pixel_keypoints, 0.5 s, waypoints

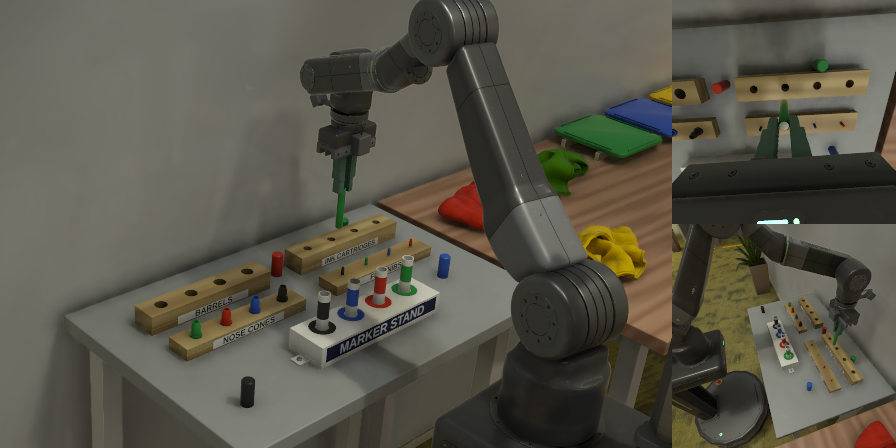R 12 -72 1948, -8 89 45, 69 -27 67, 13. Base. Camera 960, 8 -89 -44

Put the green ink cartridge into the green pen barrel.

R583370410570470413581464412 B500500500
